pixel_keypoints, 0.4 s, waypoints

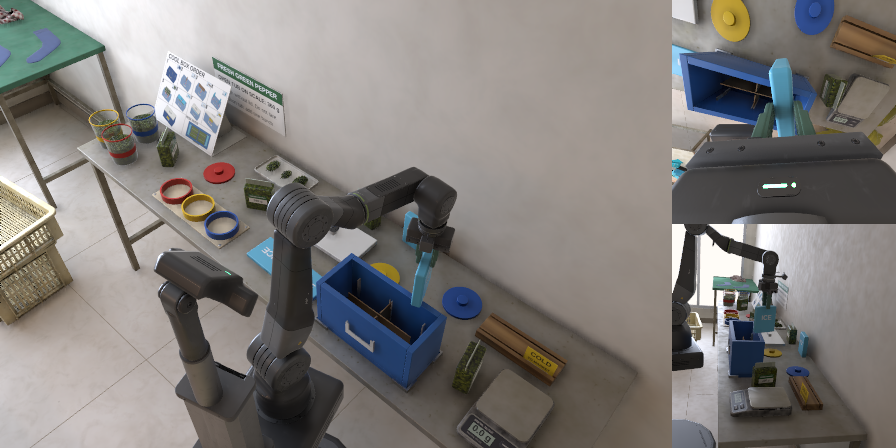R 235 94 1477, 1 70 72, 93 26 -26, 28. Base. Camera 2261, 0 -70 -71

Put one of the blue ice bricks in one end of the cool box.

R593554451585598452591605454 B500500500
